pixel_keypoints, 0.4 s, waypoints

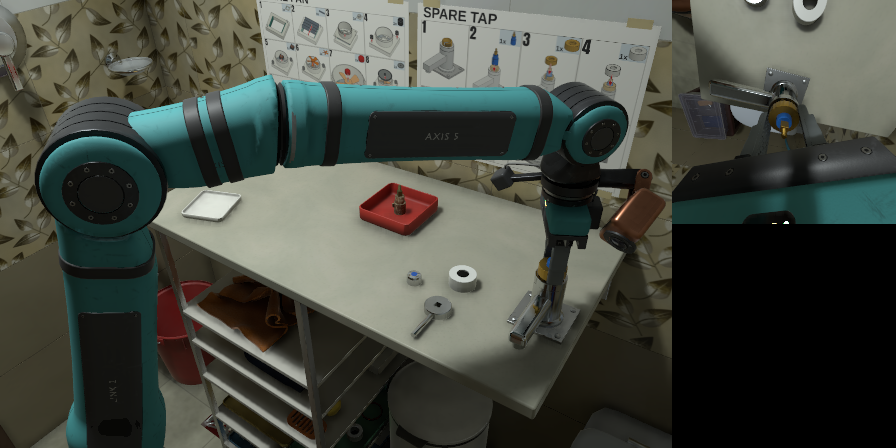R 316 61 806, 8 82 56, 20 -57 80, 38. Camera 629, -7 -82 -56

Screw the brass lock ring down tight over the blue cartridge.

R728457499700568522728555478
